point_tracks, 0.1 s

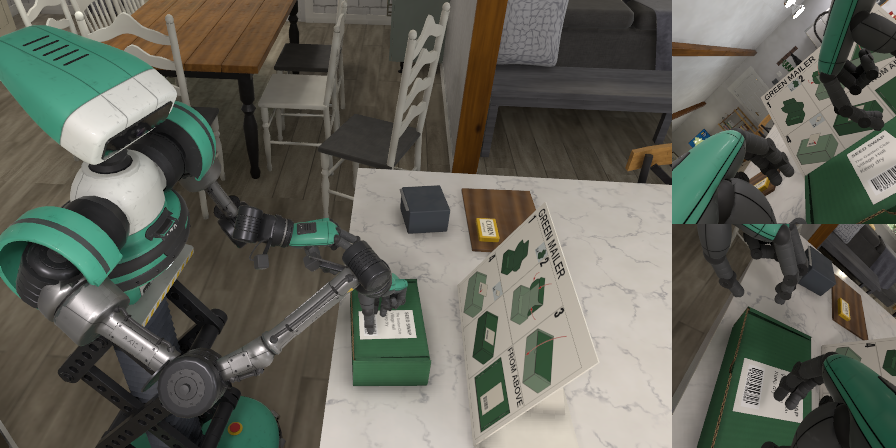R 75 181 1079, 2 86 51, 35 -48 80, 39, tips 15 20 125, 24 75 125, 6 74 126, -10 41 66, -22 39 60. L 18 85 1189, 55 63 55, -83 46 31, 40, tips 15 -19 124, 24 -74 125, 6 -74 125, -10 -40 66, -22 -39 60. Base. Camera 961, 0 -79 -62
0: (374.7, 265.8, 1.018)
1: (369.2, 327.0, 1.055)
2: (378.4, 307.8, 1.103)
3: (0.015, 0.020, 0.125)
4: (0.024, 0.075, 0.125)
5: (0.006, 0.074, 0.126)
6: (-0.010, 0.041, 0.066)
7: (-0.022, 0.039, 0.060)
10: (311.1, 227.6, 1.123)
11: (331.9, 269.2, 1.198)
12: (355.6, 256.7, 1.180)
13: (0.015, -0.019, 0.124)
14: (0.024, -0.074, 0.125)
15: (0.006, -0.074, 0.125)
16: (-0.010, -0.040, 0.066)
17: (-0.022, -0.039, 0.060)
base: (0.000, 0.000, 0.000)

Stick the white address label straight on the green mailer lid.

0: (381.2, 264.9, 0.972)
1: (375.1, 329.0, 1.009)
2: (384.4, 308.8, 1.057)
3: (0.015, 0.019, 0.125)
7: (-0.021, 0.039, 0.060)
10: (311.2, 227.9, 1.123)
11: (332.0, 269.4, 1.198)
12: (355.7, 257.0, 1.179)
14: (0.024, -0.075, 0.125)
16: (-0.010, -0.040, 0.065)
17: (-0.021, -0.039, 0.060)
